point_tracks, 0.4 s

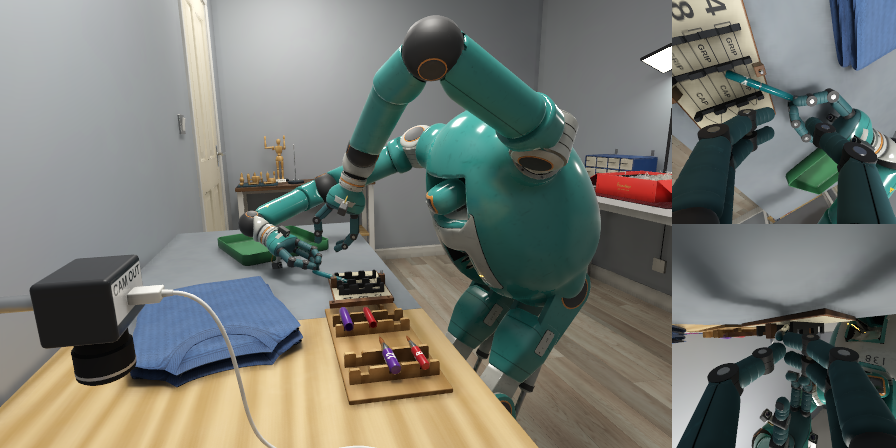R -56 103 1034, 77 44 -47, 59 -19 78, 0, tips 0 -7 143, 12 7 145, -12 7 145. L -10 42 995, -30 86 41, -94 -35 6, 34, tips 0 33 150, 12 -18 147, -12 -18 146. Base. Camera 365, -4 -98 -21
0: (279.3, 242.0, 1.090)
1: (310.2, 265.2, 1.026)
2: (315.2, 263.0, 1.041)
3: (0.000, -0.007, 0.143)
4: (0.012, 0.007, 0.145)
5: (-0.012, 0.007, 0.145)
10: (346.2, 196.1, 0.946)
11: (320.7, 236.3, 0.996)
12: (341.3, 244.0, 0.993)
13: (0.000, 0.033, 0.150)
14: (0.012, -0.018, 0.147)
15: (-0.012, -0.018, 0.146)
base: (0.000, 0.000, 0.000)

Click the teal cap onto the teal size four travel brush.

0: (279.6, 242.0, 1.090)
1: (310.4, 265.3, 1.026)
2: (315.5, 263.1, 1.042)
3: (0.000, -0.004, 0.144)
4: (0.012, 0.005, 0.145)
5: (-0.012, 0.004, 0.146)
10: (346.6, 195.4, 0.945)
11: (323.5, 236.6, 0.996)
12: (339.5, 242.6, 0.993)
13: (0.000, 0.020, 0.145)
